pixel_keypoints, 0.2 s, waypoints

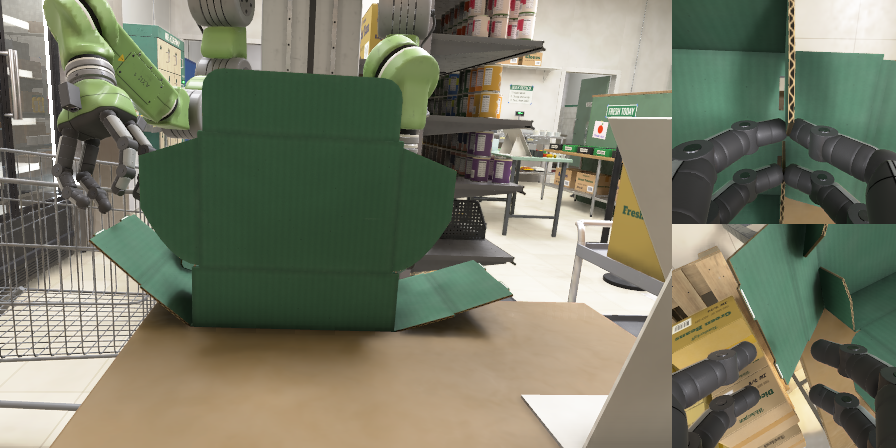R -285 -38 621, 25 95 -20, 92 -30 -24, 38, tips 18 -27 146, 18 27 146, -18 26 146, -18 -27 146. L 68 56 675, -6 98 21, 100 4 8, 0, tips 18 10 143, 18 -5 141, -18 -7 142, -18 7 142. Base. Camera 253, 5 -98 -21

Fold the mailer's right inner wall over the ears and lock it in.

R204375510219512536248484520t500498500i500502500m500502500r500498500 L555433501555563502541562502t500495498i500505498m500508496r500491496 B500500500
